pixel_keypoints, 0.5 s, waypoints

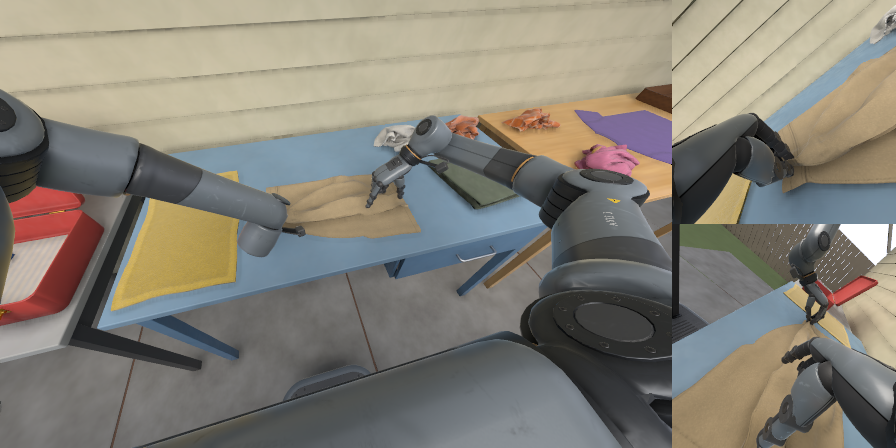R 151 -80 708, 0 62 78, -97 19 -16, 66, tips 17 -10 123, 29 102 125, 6 43 75, -13 40 67. L -190 -18 695, -9 29 95, 24 94 -26, 0, tips 17 -41 124, 24 -57 126, 6 -58 126, -13 -49 121. Base. Head -14 52. Camera 1391, 0 -62 -78

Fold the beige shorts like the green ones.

R552417508553460503537465511t500521501i498477501m500500500r500500500 L430468500439492502438487498t504470485i498521491m500512494r500500500 B500500500
